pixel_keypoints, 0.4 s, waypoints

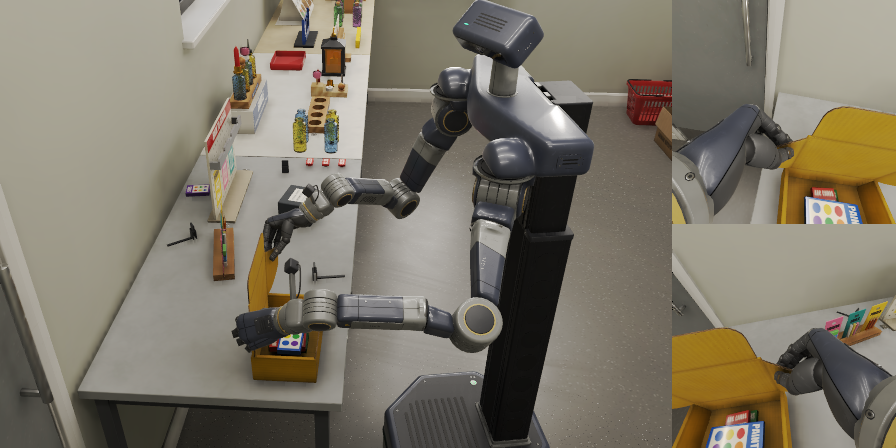R -167 78 1684, -31 94 -14, -89 -24 38, 0, tips 15 38 124, 20 52 125, 4 53 124, -13 53 122, -28 52 109. L -187 221 1460, -22 23 95, 95 -18 26, 0, tips 15 -38 125, 21 -51 126, 4 -53 124, -13 -54 122, -28 -51 109. Base. Camera 1172, -1 -84 -55

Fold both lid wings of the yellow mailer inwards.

R461486486439550495434545498t501511496i500496498m500498499r500498499l501499500 L439630514423642507415648503t501487495i500503498m500500500r501503499l501501500 B500500500
